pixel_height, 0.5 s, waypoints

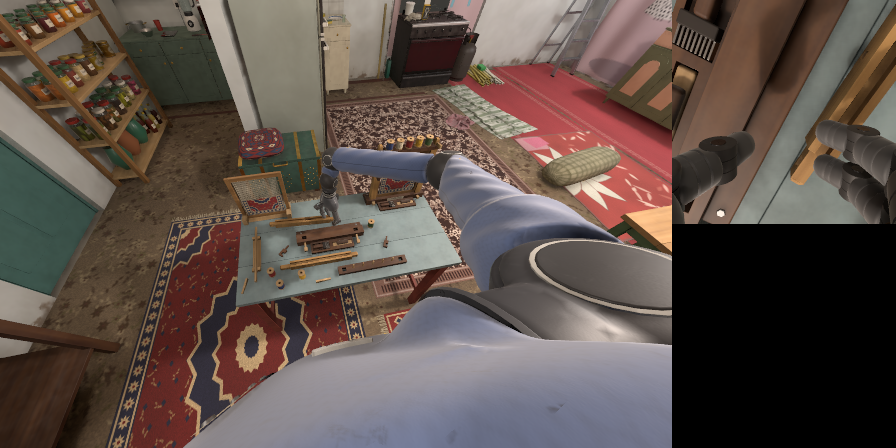R -32 920 708, 0 100 -1, -57 1 82, 48, tips 0 -35 177, 15 35 178, -15 36 178. Base. Head -23 53. Camera 999, 0 81 59, 100 0 0

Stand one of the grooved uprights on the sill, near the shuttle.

R325213069501554500496t500501501i500497500m500497500 B500500500 E500500
